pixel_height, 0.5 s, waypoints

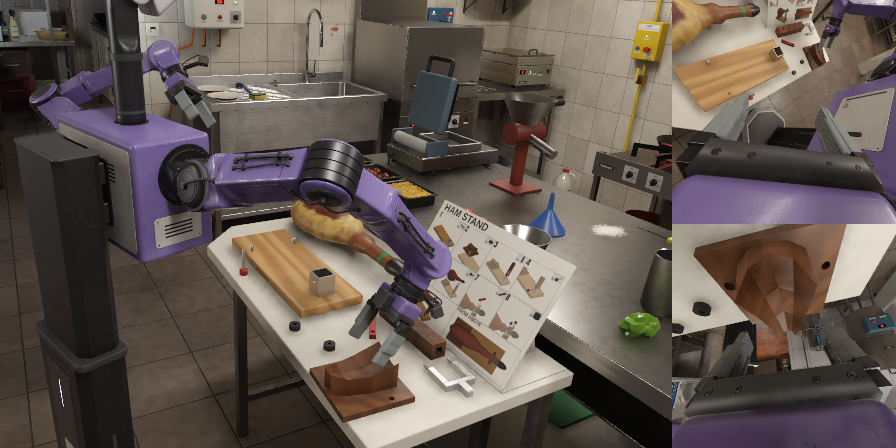R 94 674 1009, -53 81 -25, 42 0 -91, 94. L -341 349 1554, 57 68 -46, -24 -40 -89, 94. Base. Camera 774, 2 38 93, 100 -4 0

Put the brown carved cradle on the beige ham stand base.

R354371043501499500500 L200117425 B500500500
